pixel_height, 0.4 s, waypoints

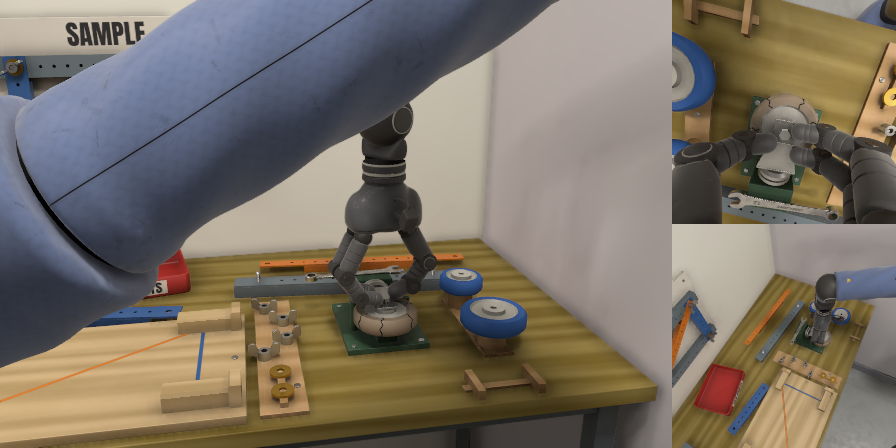R 63 366 790, 0 100 -1, -95 0 -31, 14, tips 0 -19 159, 15 17 160, -15 18 160. Base. Camera 434, -1 30 95, 100 2 0

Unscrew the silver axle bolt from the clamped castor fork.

R382298068499498500488t500507500i500495500m500495500 B500500500
